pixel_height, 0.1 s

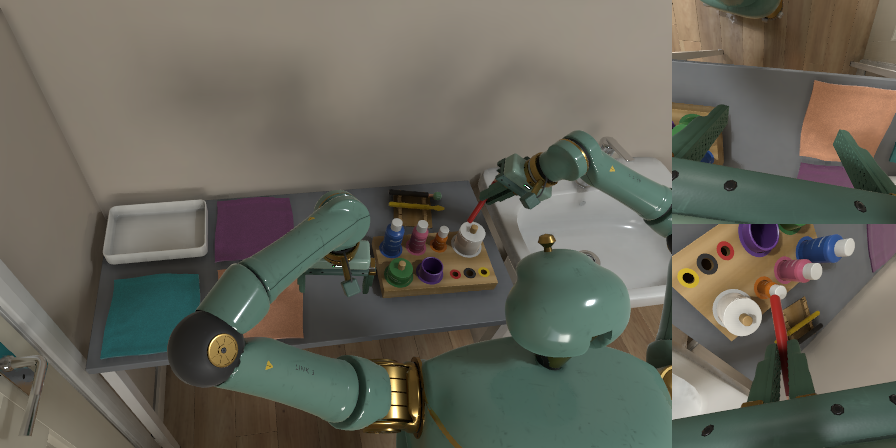R 379 791 708, -46 86 24, -85 -50 16, 9. L 44 816 488, 0 100 0, -100 0 -1, 110. Base. Camera 996, 5 79 62, 100 -6 0

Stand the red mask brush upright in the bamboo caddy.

R486201203513486497498 L333285181500500500500
